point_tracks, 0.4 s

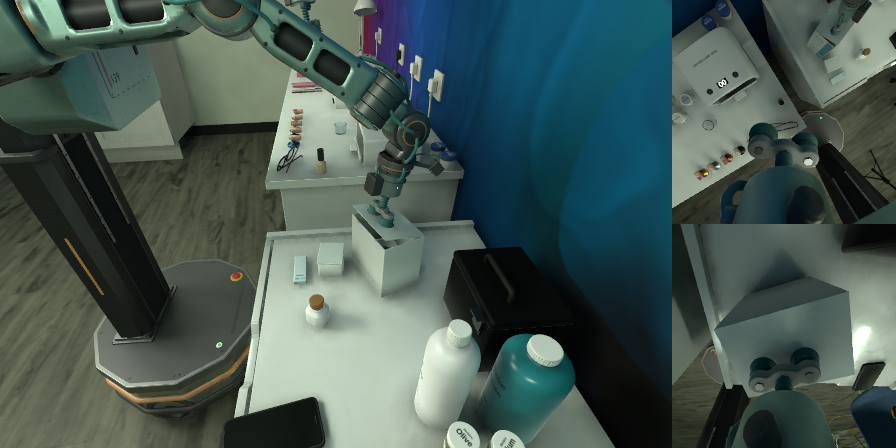R 90 -12 684, -17 85 51, 41 53 -74, 0. L -62 -435 757, 16 86 49, -68 45 -57, 40. Camera 550, -3 -80 -60
0: (394.0, 163.0, 0.624)
1: (376.3, 214.9, 0.692)
2: (381.2, 219.9, 0.677)
10: (297.0, -31.9, 0.698)
11: (298.3, 34.5, 0.740)
12: (317.5, 31.3, 0.774)

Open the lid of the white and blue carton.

0: (405.8, 158.3, 0.629)
1: (378.0, 209.9, 0.686)
2: (383.0, 214.8, 0.671)
10: (297.0, -31.9, 0.698)
11: (298.3, 34.5, 0.740)
12: (317.5, 31.4, 0.774)
